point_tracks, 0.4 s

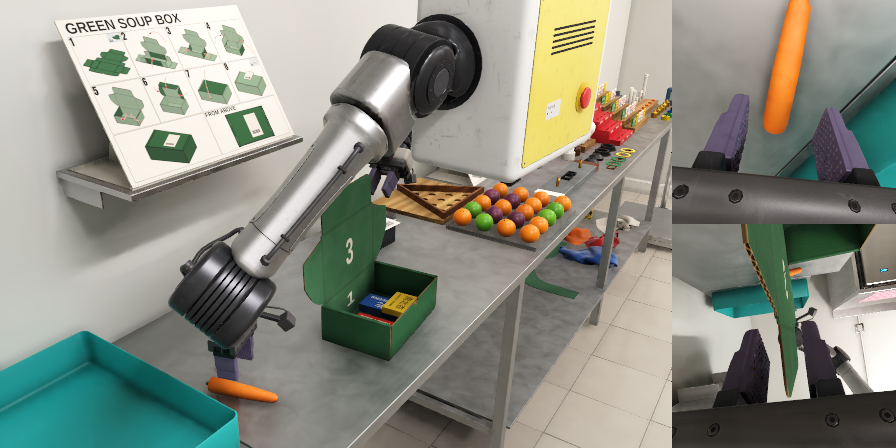R 100 -83 1467, -39 85 -35, 86 19 -47, 30. L -184 253 1158, 1 92 39, -29 38 -88, 54. Base. Camera 763, 0 -92 -39
0: (396.3, 145.3, 1.509)
1: (368.6, 185.4, 1.479)
2: (387.7, 188.9, 1.455)
10: (229.7, 304.4, 1.110)
11: (225.7, 373.2, 1.125)
12: (243.2, 350.0, 1.190)
base: (0.000, 0.000, 0.000)

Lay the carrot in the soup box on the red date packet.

0: (396.4, 145.3, 1.509)
1: (368.8, 185.4, 1.479)
2: (387.9, 189.0, 1.455)
10: (230.9, 310.2, 1.116)
11: (227.4, 378.0, 1.132)
12: (243.8, 355.8, 1.194)
